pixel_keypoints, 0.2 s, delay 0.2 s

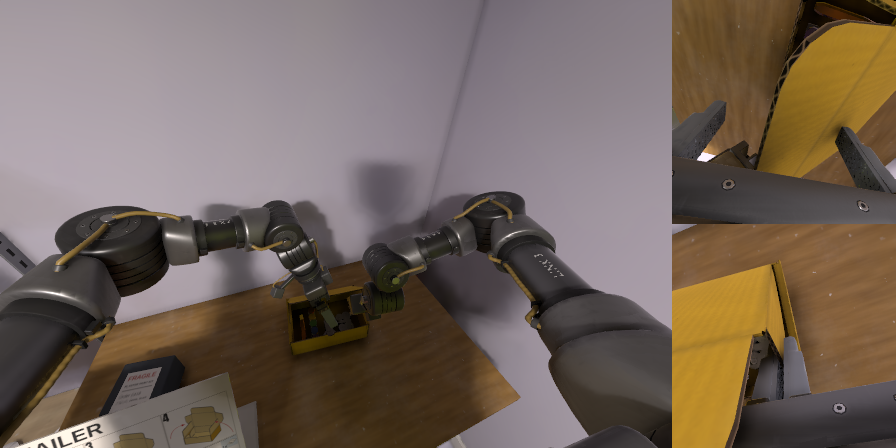R 78 248 685, -12 42 90, 97 -13 19, 3. L -25 219 610, 33 79 52, -28 -44 85, 110. Base. Camera 1547, 0 -82 -57

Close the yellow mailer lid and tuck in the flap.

R534612500518620497531616503 L473576504486598496496648506 B500500500
